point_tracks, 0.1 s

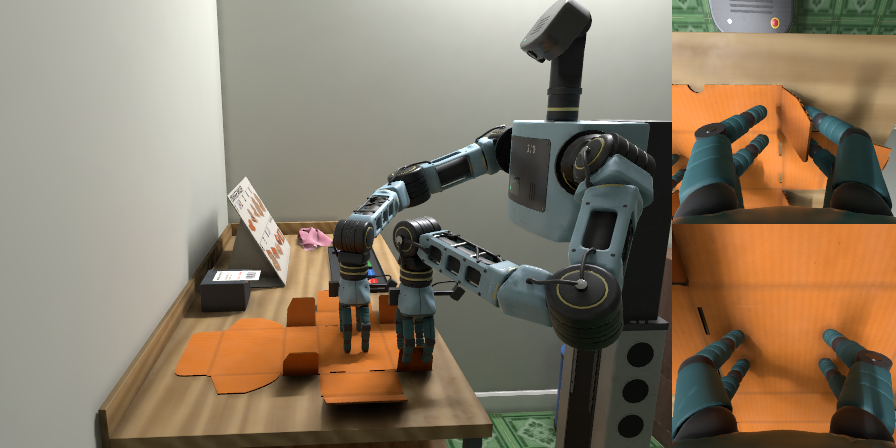R 38 240 1095, 0 98 22, 7 22 -97, 81, tips 19 -49 131, 19 49 131, -19 49 131, -19 -48 131. L 147 238 962, 0 98 22, 6 22 -97, 34, tips 19 25 131, 19 -25 131, -19 -25 131, -19 25 131. Base. Camera 490, -1 -98 -22
0: (353.0, 281.5, 1.069)
1: (350.4, 324.9, 1.144)
2: (355.4, 345.0, 1.046)
3: (0.019, -0.049, 0.131)
4: (0.019, 0.049, 0.131)
5: (-0.019, 0.049, 0.131)
6: (-0.019, -0.048, 0.131)
10: (414.6, 288.4, 0.936)
11: (415.7, 355.3, 0.936)
12: (409.7, 342.1, 0.989)
13: (0.019, 0.025, 0.131)
14: (0.019, -0.025, 0.131)
15: (-0.019, -0.025, 0.131)
16: (-0.019, 0.025, 0.131)
base: (0.000, 0.000, 0.000)

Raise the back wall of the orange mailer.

0: (353.1, 287.7, 1.072)
1: (350.6, 330.4, 1.148)
2: (355.4, 351.3, 1.049)
3: (0.019, -0.047, 0.132)
4: (0.019, 0.050, 0.132)
5: (-0.019, 0.049, 0.132)
6: (-0.019, -0.046, 0.131)
10: (413.7, 288.8, 0.936)
11: (413.4, 352.4, 0.948)
12: (410.3, 345.5, 0.976)
13: (0.019, 0.011, 0.131)
14: (0.019, -0.011, 0.127)
